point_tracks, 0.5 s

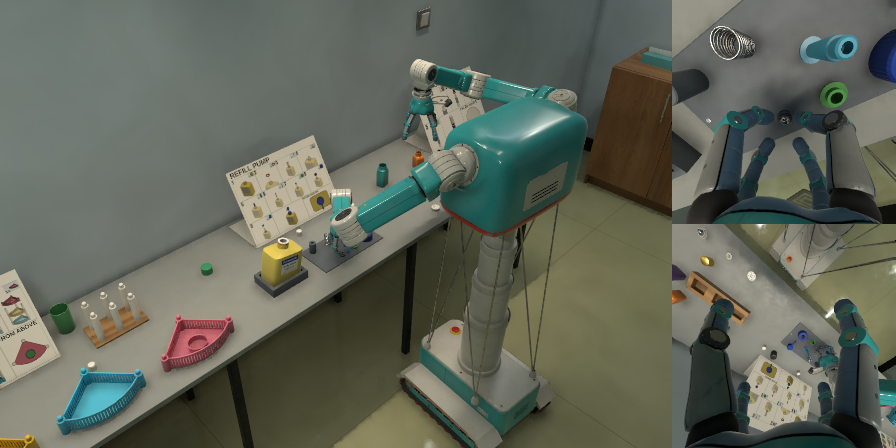R 292 -324 2050, 3 80 60, -79 38 -47, 126, tips 0 -73 123, 72 0 123, 0 72 123, -72 0 123. L 22 86 2149, 2 81 59, 53 -51 68, 34, tips 0 23 123, 24 0 123, 0 -24 123, -24 0 123. Base. Camera 1396, -3 -80 -60
0: (421.2, 97.4, 1.979)
1: (434.2, 123.1, 2.085)
2: (403.7, 136.1, 2.016)
3: (0.000, -0.073, 0.123)
4: (0.072, 0.000, 0.123)
5: (0.000, 0.072, 0.123)
6: (-0.072, 0.000, 0.123)
10: (340.6, 219.9, 2.078)
11: (344.9, 242.7, 2.167)
12: (337.2, 250.7, 2.130)
13: (0.000, 0.023, 0.123)
14: (0.024, 0.000, 0.123)
15: (0.000, -0.024, 0.123)
16: (-0.024, 0.000, 0.123)
base: (0.000, 0.000, 0.000)

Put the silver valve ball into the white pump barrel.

0: (421.2, 97.4, 1.979)
1: (434.2, 123.1, 2.085)
2: (403.6, 136.1, 2.016)
10: (340.8, 223.9, 2.090)
11: (344.5, 247.2, 2.175)
12: (338.1, 253.8, 2.145)
13: (0.000, 0.018, 0.123)
14: (0.020, 0.000, 0.123)
15: (0.000, -0.020, 0.123)
16: (-0.018, 0.000, 0.123)
